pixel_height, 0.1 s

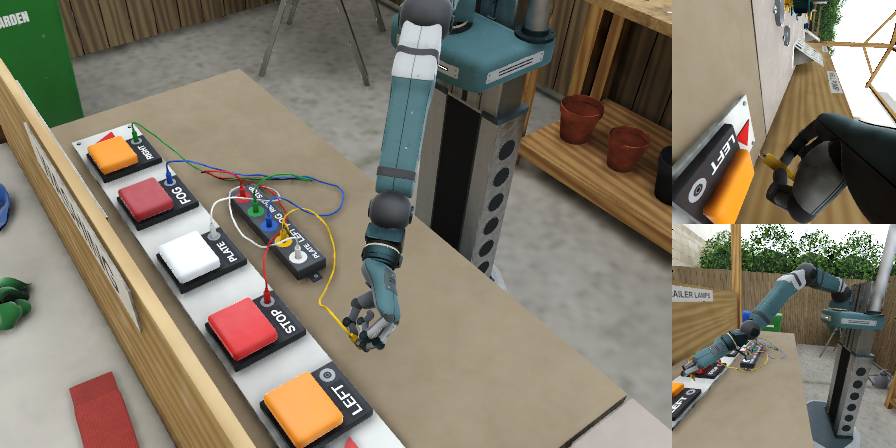R 23 873 678, -64 62 -45, 47 -14 -87, 1, tips 18 35 107, 19 56 109, 7 46 62. Base. Camera 1005, 0 67 74, 100 0 0

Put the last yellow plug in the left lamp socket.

R331347116503494520499t502521486i505479483m500500500 B500500500
